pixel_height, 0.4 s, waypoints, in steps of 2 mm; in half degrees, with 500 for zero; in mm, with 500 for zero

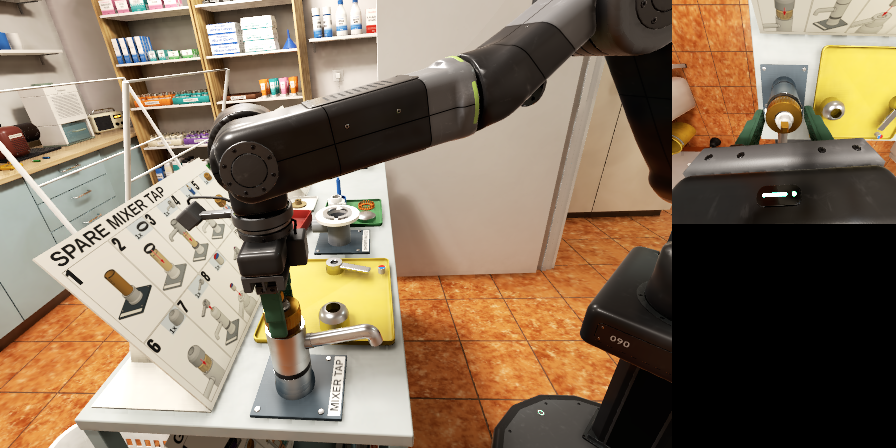R -96 300 357, 0 100 0, -1 0 100, 57. Camera 1308, -3 45 89, 100 8 0

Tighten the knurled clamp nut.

R281309504500501500481
